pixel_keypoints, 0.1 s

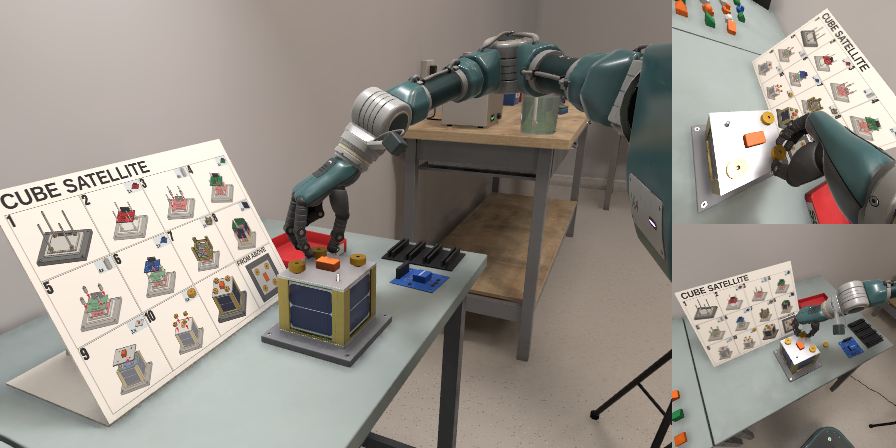R -25 34 847, 1 95 31, -96 10 -28, 24, tips 15 28 124, 24 67 126, 6 66 125, -11 43 56, -22 42 51. Base. Camera 420, -1 -95 -31

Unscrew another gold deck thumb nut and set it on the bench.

R481418499497531489468530508t500498500i500500500m500500500r500500500l501499501 B500500500
